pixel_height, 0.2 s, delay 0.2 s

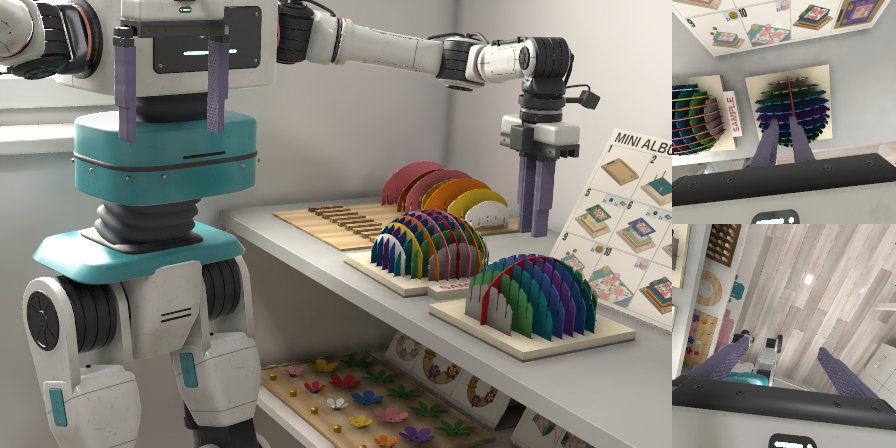R -200 247 1435, 0 100 0, -72 0 -69, 128. L 321 418 1669, 1 100 0, 51 -1 -86, 21. Base. Camera 573, 1 25 97, 100 -4 0

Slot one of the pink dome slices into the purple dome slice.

R172126326500500500500 L516210155500500500499 B500500500
